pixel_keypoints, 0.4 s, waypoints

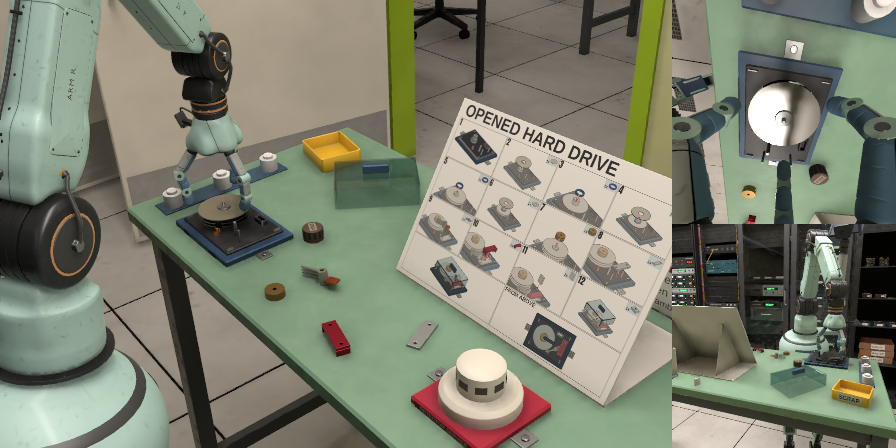R -199 -56 1432, 6 86 51, 96 -19 20, 101, tips 0 -58 147, 51 29 147, -51 29 147. Base. Camera 748, -6 -85 -51

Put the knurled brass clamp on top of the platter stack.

R378358497354460497419442497t500504500i498499500m502499500
